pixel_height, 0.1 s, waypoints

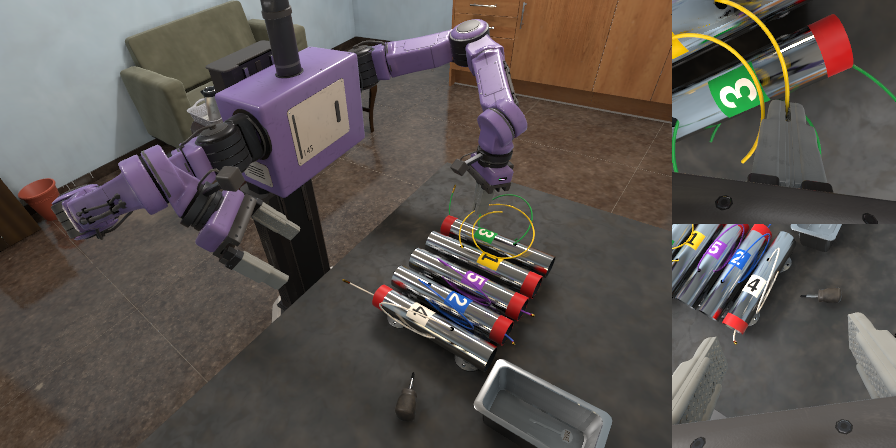R -138 428 441, 71 71 -7, -9 0 -100, 94. L 251 626 734, -11 99 -2, -24 -1 97, 2. Base. Camera 737, -9 65 75, 99 13 0

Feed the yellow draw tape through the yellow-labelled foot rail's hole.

R283253309500499499500 L472216099504466490498
